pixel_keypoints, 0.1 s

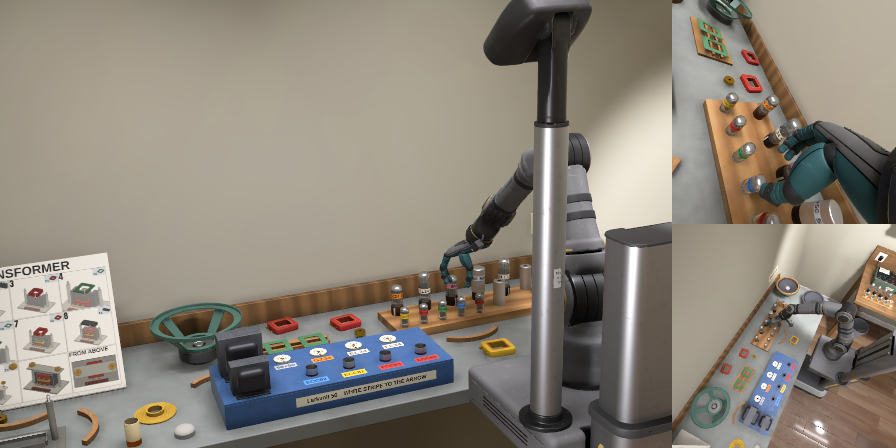R 293 137 1919, 6 96 28, -74 -14 65, 43, tips 13 12 104, 18 68 106, 4 67 105. Base. Camera 793, -5 -96 -28

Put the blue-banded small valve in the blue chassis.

R619521502632595501608587503t500500500i500500500m500499500 B500500500
